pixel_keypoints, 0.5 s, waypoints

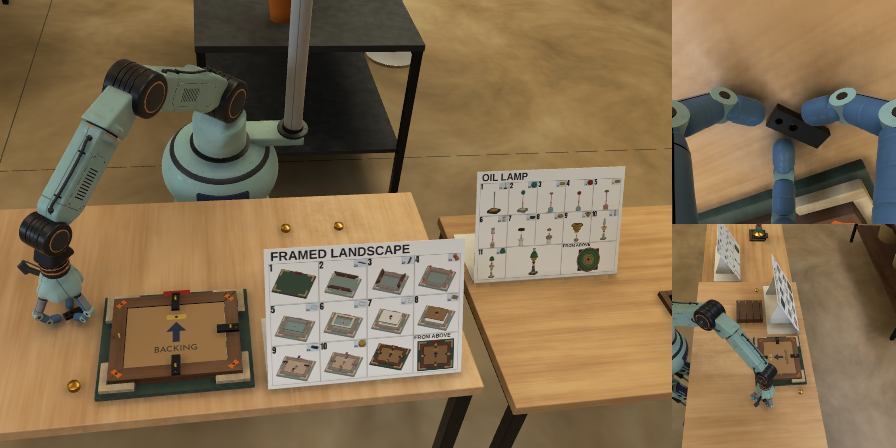R -595 204 1524, -8 74 67, 77 -38 51, 30, tips 0 -23 132, 20 11 133, -20 11 133. Base. Camera 1221, 8 -74 -67

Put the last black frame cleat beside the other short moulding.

R224580500226640502242629498t500507501i494497500m506497500 B500500500
